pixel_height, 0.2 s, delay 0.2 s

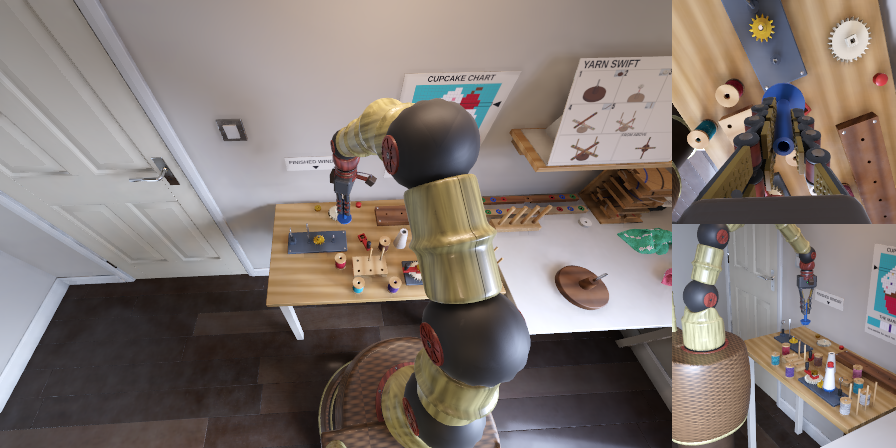R 33 744 585, 1 100 1, 30 -1 95, 14. Base. Camera 977, 0 82 57, 100 0 0

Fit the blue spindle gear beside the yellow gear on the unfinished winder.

R314207236500500502493 B500500500
